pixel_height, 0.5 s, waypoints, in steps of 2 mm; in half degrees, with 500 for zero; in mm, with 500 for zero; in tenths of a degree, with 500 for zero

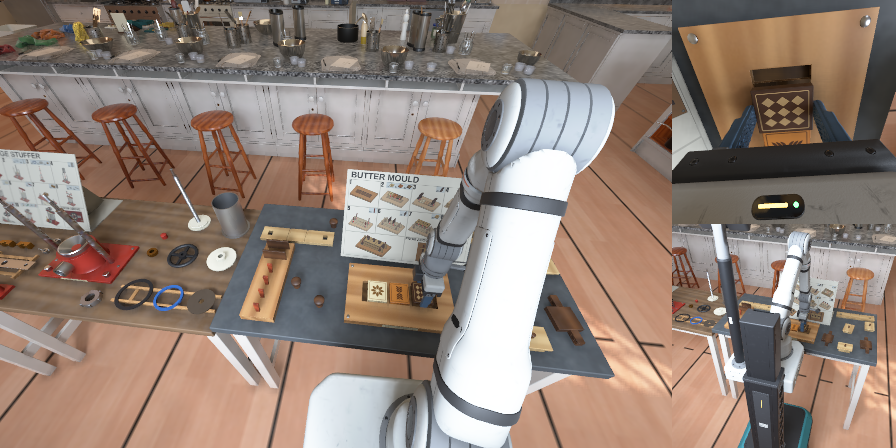R 258 716 404, 1 100 0, -11 0 -99, 67. Base. Camera 1563, 0 72 69, 100 0 0

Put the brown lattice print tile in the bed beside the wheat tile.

R421292419500501500490
